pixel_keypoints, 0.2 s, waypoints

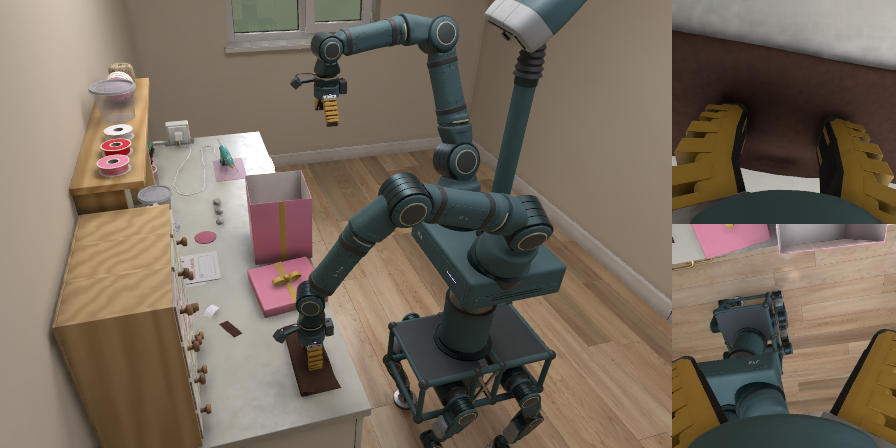R -28 -303 1444, -2 83 55, -28 -54 80, 87. L -65 342 1332, -2 84 55, -28 -53 80, 50. Camera 1038, 2 -83 -55

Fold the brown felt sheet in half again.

R490278500 L473644501471681498477707504
